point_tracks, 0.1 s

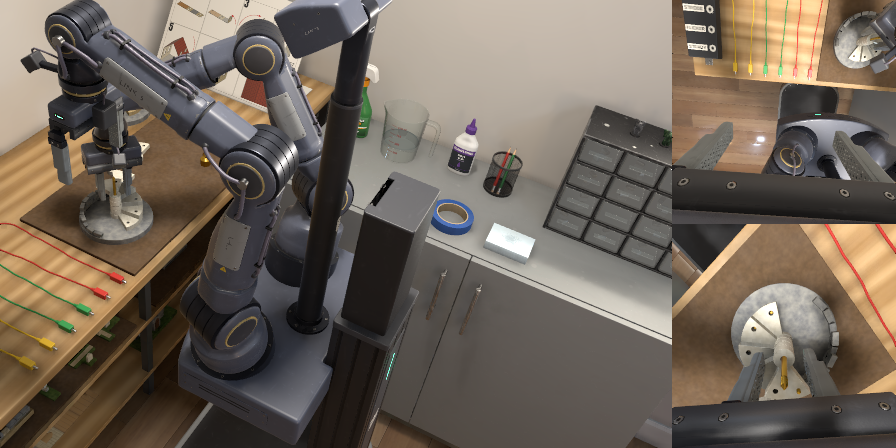R -471 -70 1540, -14 74 65, -87 22 -44, 42. L -390 -107 1154, -14 74 66, 43 -55 71, 110. Base. Camera 1983, 14 -74 -66
0: (110.2, 144.1, 1.462)
1: (128.1, 187.2, 1.554)
2: (99.0, 193.1, 1.527)
10: (83.9, 91.3, 1.075)
11: (116.6, 136.9, 1.200)
12: (61.9, 176.6, 1.107)
base: (0.000, 0.000, 0.000)

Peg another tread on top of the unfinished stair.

0: (110.1, 129.6, 1.443)
1: (127.9, 173.9, 1.535)
2: (98.4, 179.6, 1.508)
10: (84.0, 91.4, 1.075)
11: (116.6, 136.9, 1.200)
12: (61.9, 176.7, 1.107)
